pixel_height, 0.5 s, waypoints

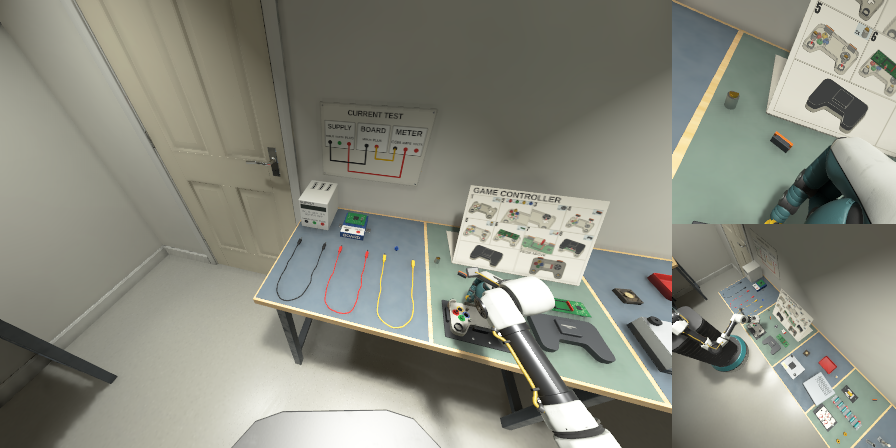R 414 622 378, -16 98 9, 50 0 87, 1, tips 14 34 124, 16 56 126, 7 45 63, -10 43 56, -22 42 51. Base. Camera 691, 0 65 76, 100 0 0

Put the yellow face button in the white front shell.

R465301059500459500499t504515495i502485494m500500500r500500500l500500500 B500500500
